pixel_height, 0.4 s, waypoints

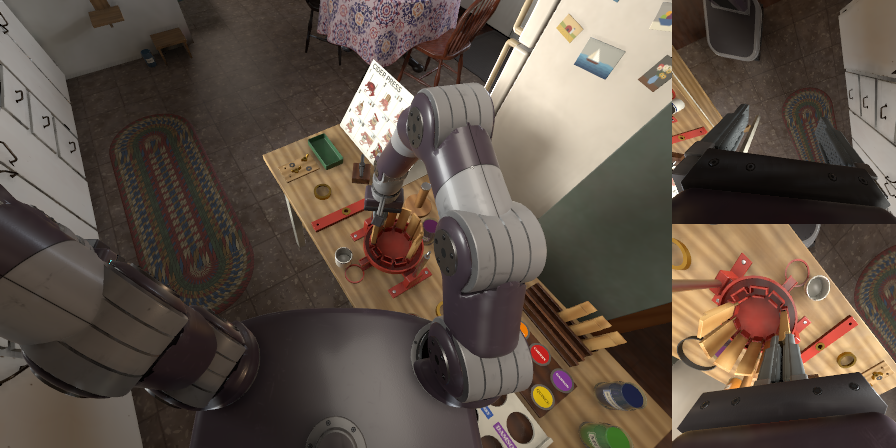R 122 732 441, 0 100 0, -100 0 10, 7. L -437 591 199, 0 100 0, -100 0 0, 94. Base. Camera 962, 0 87 50, 100 0 0

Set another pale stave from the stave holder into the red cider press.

R378218229500500500493 L119284371500500500500 B500500500
